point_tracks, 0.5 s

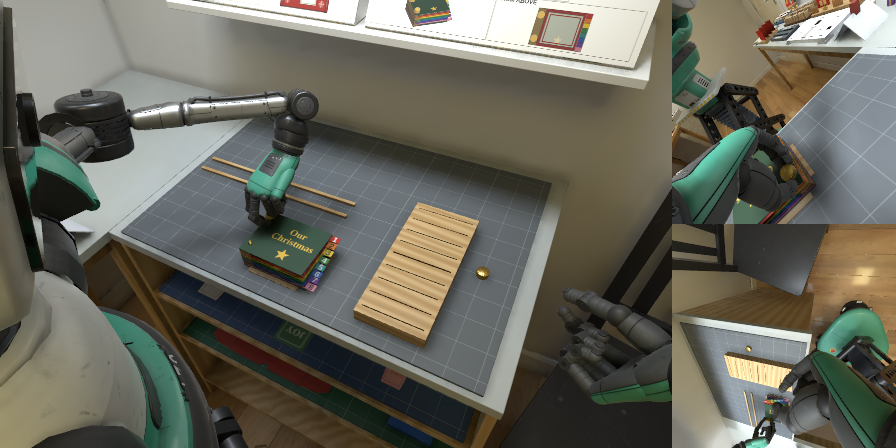R 262 93 492, -42 -53 74, 14 76 63, 6, tips 15 32 124, 15 63 126, 7 44 74, -10 40 66, -21 39 60. L -127 -20 869, 6 71 71, 64 -57 52, 21, tips 15 -29 124, 24 -66 125, 7 -66 125, -10 -41 58, -22 -40 53. Base. Camera 667, -6 -70 -71
0: (677.8, 394.5, 0.403)
1: (573.4, 298.6, 0.484)
2: (568.8, 313.9, 0.500)
3: (0.015, 0.032, 0.124)
4: (0.015, 0.063, 0.126)
5: (0.007, 0.044, 0.074)
6: (-0.010, 0.040, 0.066)
7: (-0.021, 0.039, 0.060)
10: (259.2, 163.9, 0.784)
11: (277.5, 207.0, 0.880)
12: (262.5, 218.7, 0.858)
13: (0.015, -0.029, 0.124)
14: (0.024, -0.066, 0.125)
15: (0.007, -0.066, 0.125)
16: (-0.010, -0.041, 0.058)
17: (-0.022, -0.040, 0.053)
base: (0.000, 0.000, 0.000)

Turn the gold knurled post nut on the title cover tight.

0: (677.9, 394.4, 0.403)
1: (573.5, 298.5, 0.484)
2: (568.8, 313.9, 0.500)
4: (0.015, 0.062, 0.125)
6: (-0.010, 0.040, 0.065)
10: (259.0, 164.1, 0.785)
11: (276.1, 205.1, 0.884)
12: (263.3, 220.5, 0.855)
13: (0.015, -0.025, 0.124)
14: (0.024, -0.067, 0.125)
15: (0.007, -0.068, 0.125)
16: (-0.009, -0.040, 0.064)
17: (-0.021, -0.039, 0.057)
